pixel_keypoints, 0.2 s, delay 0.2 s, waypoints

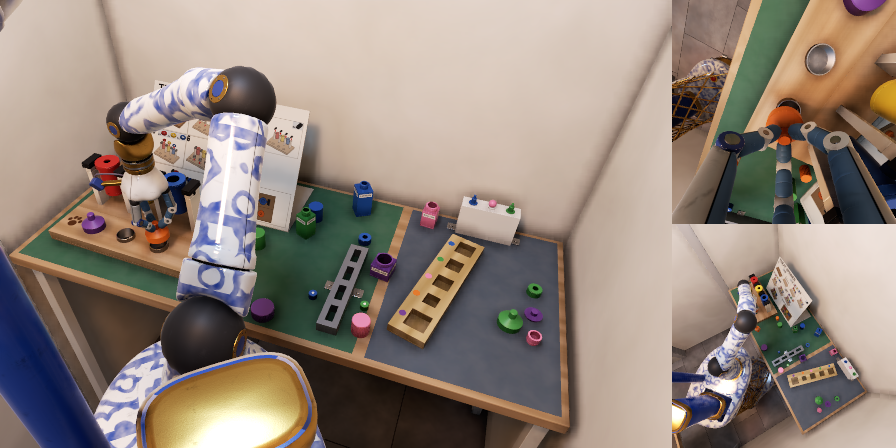R -399 -2 1088, -4 75 66, 34 -61 72, 10, tips 0 -12 146, 12 7 146, -11 6 146. Base. Camera 838, 5 -75 -66

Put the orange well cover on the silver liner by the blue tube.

R308435506316504509321496502t500512494i485491491m516491490 B500500500
